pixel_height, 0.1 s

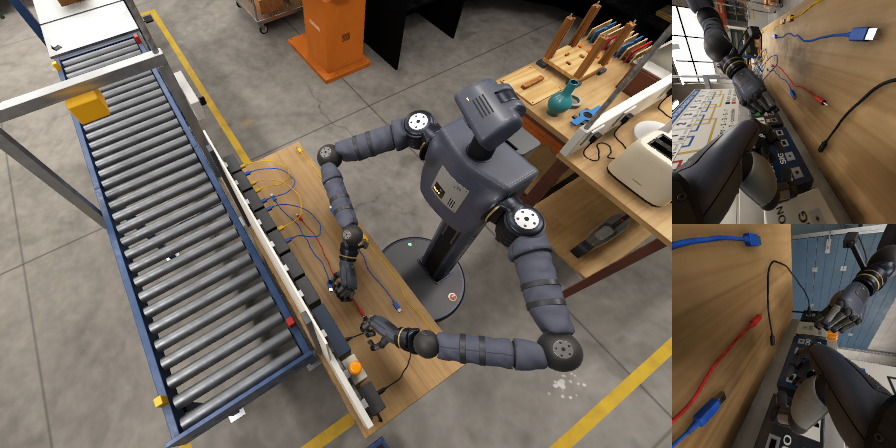R -27 1141 362, -65 65 -40, 52 0 -85, 12, tips 17 28 106, 18 66 108, 6 43 74, -10 40 66, -21 39 60. L 70 1108 207, -67 69 -29, 39 0 -92, 12, tips 17 -28 106, 18 -66 108, 6 -44 74, -10 -39 64, -21 -39 59. Base. Camera 1227, -2 87 49, 100 2 0

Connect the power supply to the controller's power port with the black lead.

R332292085500500501499t500500500i499500500m500500500r500500500l500500500 L355334095500504503501t500500500i500500500m500499499r500499501l501500499 B500500500
